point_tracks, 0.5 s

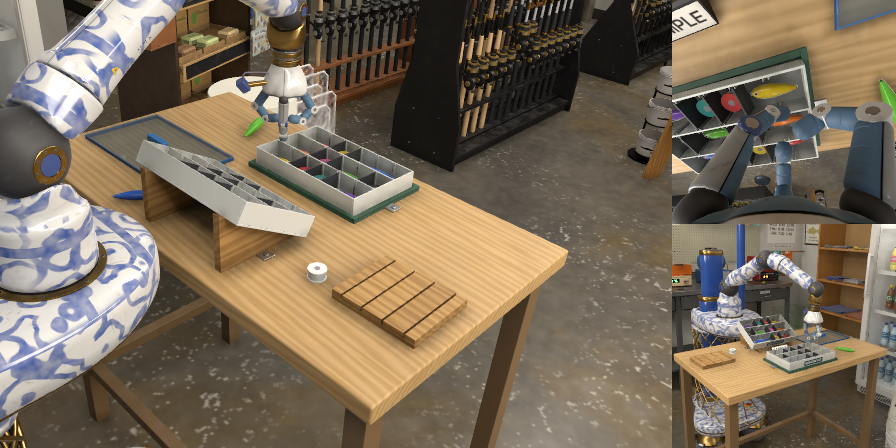R -107 -182 1354, -7 86 51, -2 -52 86, 9, tips 0 0 146, 16 10 108, -16 9 109. Base. Camera 647, 6 -84 -53
0: (284.2, 76.4, 1.293)
1: (282.0, 136.4, 1.342)
2: (282.8, 130.6, 1.367)
3: (0.000, 0.000, 0.146)
4: (0.016, 0.010, 0.108)
5: (-0.016, 0.009, 0.109)
base: (0.000, 0.000, 0.000)

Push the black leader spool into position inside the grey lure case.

0: (284.2, 92.8, 1.327)
1: (281.9, 152.1, 1.367)
2: (282.6, 147.3, 1.393)
4: (0.017, 0.010, 0.108)
5: (-0.017, 0.009, 0.109)
